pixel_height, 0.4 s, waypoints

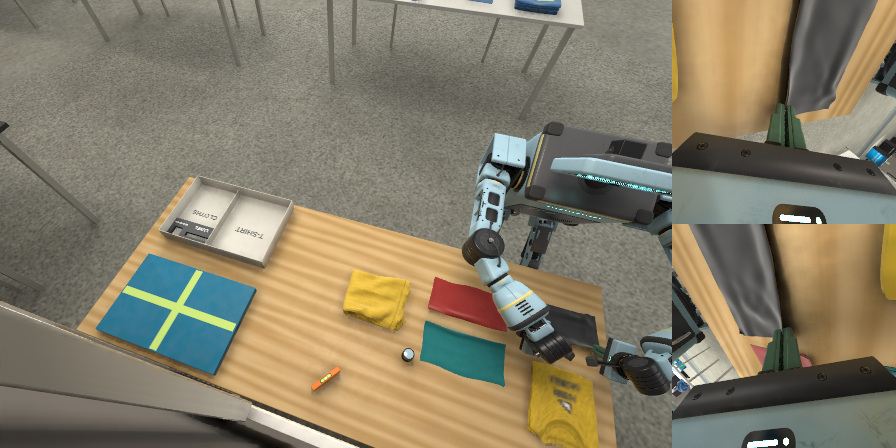R 590 1110 300, 17 87 47, -28 50 -82, 2. L 805 1112 232, 17 86 48, 28 -51 81, 2. Base. Camera 1136, -2 84 54, 100 2 0

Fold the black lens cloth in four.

R522328027500500500515 L597349024499500500514 B500500500
